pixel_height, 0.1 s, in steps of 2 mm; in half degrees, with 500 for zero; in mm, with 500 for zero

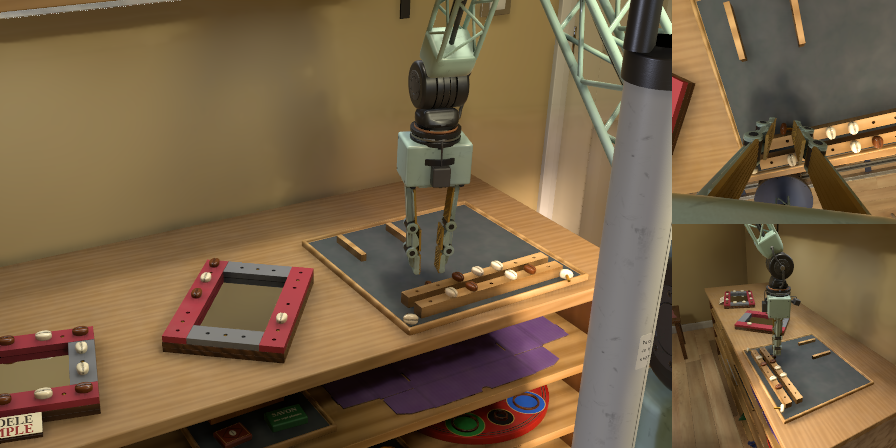R 179 832 1594, 0 100 0, 99 0 15, 34. Camera 1681, 0 43 90, 100 -1 0

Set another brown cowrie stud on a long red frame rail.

R427257424501500499488
